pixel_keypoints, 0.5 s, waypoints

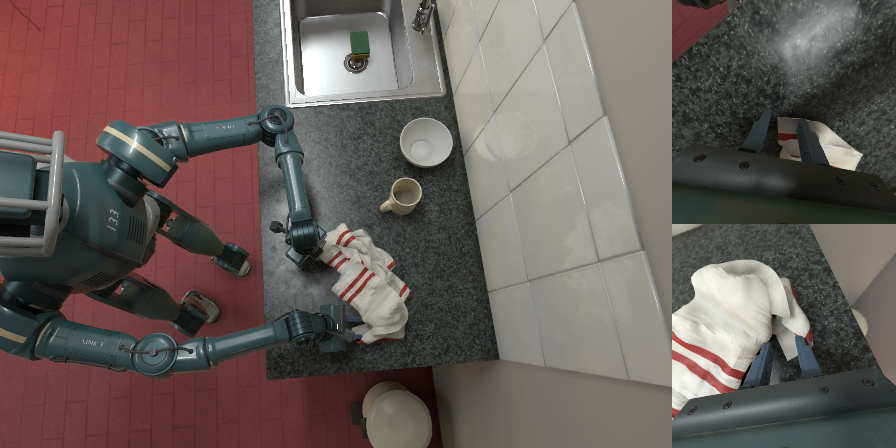R 54 274 1090, 66 19 73, 1 97 -26, 32. L -78 76 1151, -2 24 97, 64 -74 20, 38. Camera 1153, -1 -26 -97

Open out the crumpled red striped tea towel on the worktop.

R490653514520638513521668513 L469529515
